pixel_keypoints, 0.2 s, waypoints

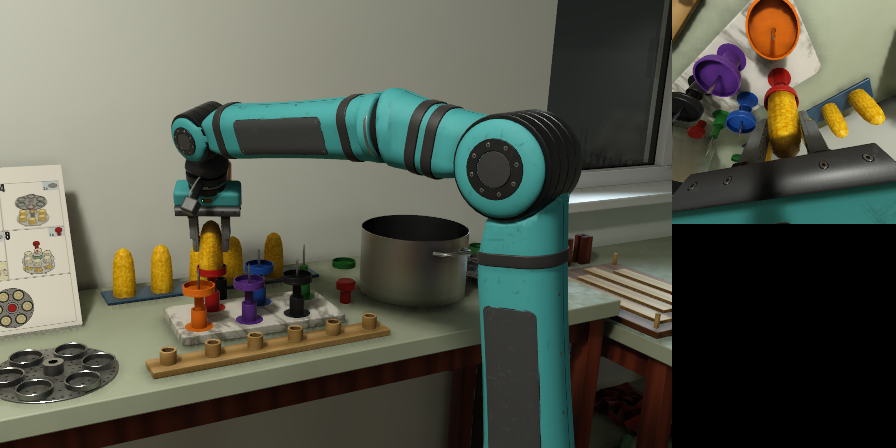R -224 35 1316, -5 83 56, -100 -1 -7, 41. Camera 505, 3 -97 -24

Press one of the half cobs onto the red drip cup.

R372448501396533501354531500
